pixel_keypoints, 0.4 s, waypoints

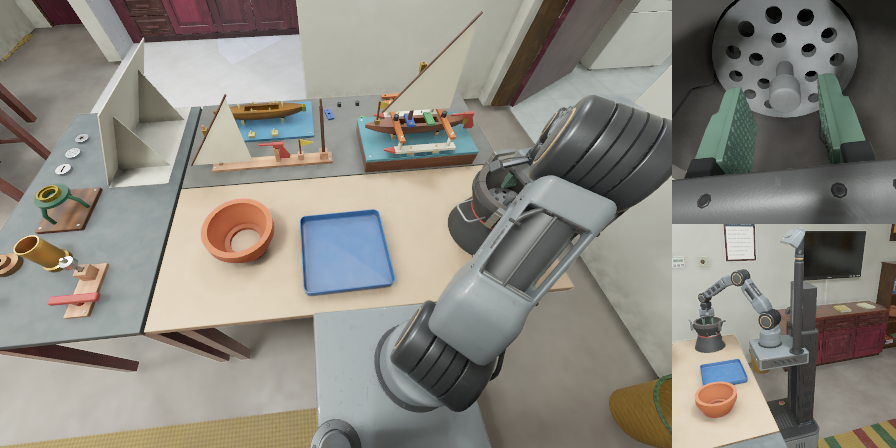R 464 -85 710, 0 54 84, -26 -81 52, 45. Base. Head -5 57. Camera 739, -1 -54 -84

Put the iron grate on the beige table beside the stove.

R701408530681472526667444525 B500500500
